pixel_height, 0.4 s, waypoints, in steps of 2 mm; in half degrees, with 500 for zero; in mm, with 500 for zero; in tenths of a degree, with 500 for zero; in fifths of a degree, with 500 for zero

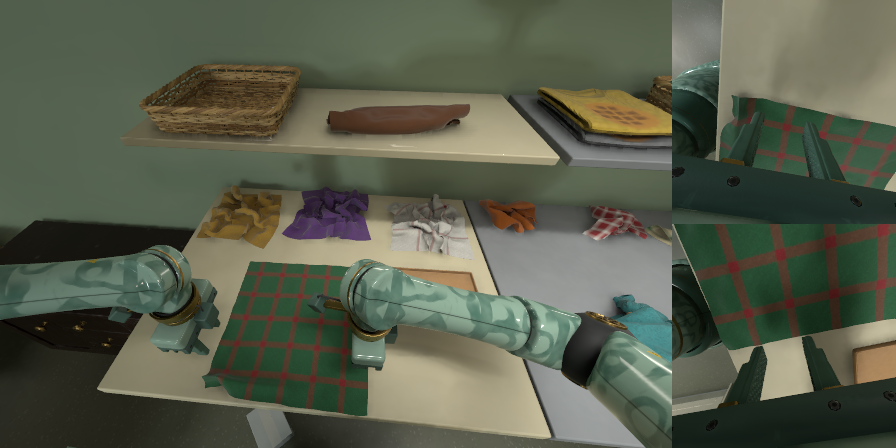R 51 518 176, 0 100 0, 8 0 100, 40. L -250 519 200, 1 100 1, 9 -1 100, 43. Base. Head 6 46. Camera 1410, 0 72 70, 100 0 0

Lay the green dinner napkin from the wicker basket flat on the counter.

R362312445500500500500 L222301445
